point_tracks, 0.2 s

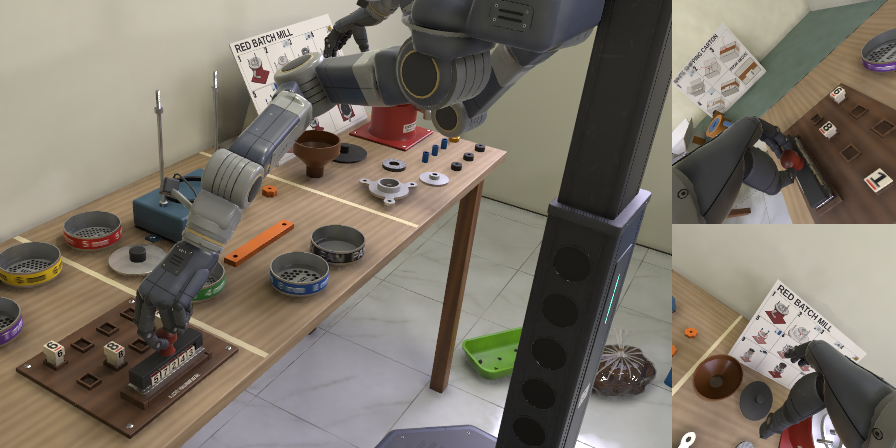R 27 -362 1676, -6 87 48, -81 -33 49, 96, tips 15 -12 123, 21 106 124, 4 106 125, -13 107 122, -28 104 102. L -237 153 1043, -7 88 48, 62 -34 71, 21, tips 14 -28 124, 24 -65 126, 6 -62 124, -10 -43 56, -22 -42 51. Base. Camera 742, 7 -87 -48
0: (350.7, 8.5, 1.619)
1: (368.1, 68.3, 1.648)
2: (326.2, 56.8, 1.705)
3: (0.015, -0.012, 0.123)
4: (0.021, 0.106, 0.124)
5: (0.004, 0.106, 0.125)
6: (-0.013, 0.107, 0.122)
7: (-0.028, 0.104, 0.102)
10: (162.5, 259.0, 0.986)
11: (177.4, 325.5, 1.058)
12: (154.7, 338.5, 1.029)
13: (0.014, -0.028, 0.124)
14: (0.024, -0.065, 0.126)
15: (0.006, -0.062, 0.124)
16: (-0.010, -0.043, 0.056)
17: (-0.022, -0.042, 0.051)
base: (0.000, 0.000, 0.000)

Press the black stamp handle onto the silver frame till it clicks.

0: (350.8, 8.6, 1.619)
1: (368.1, 68.4, 1.648)
2: (326.2, 56.8, 1.705)
10: (162.4, 258.6, 0.985)
11: (173.2, 327.6, 1.052)
12: (158.9, 335.7, 1.034)
13: (0.015, -0.041, 0.121)
14: (0.023, -0.057, 0.124)
15: (0.006, -0.057, 0.122)
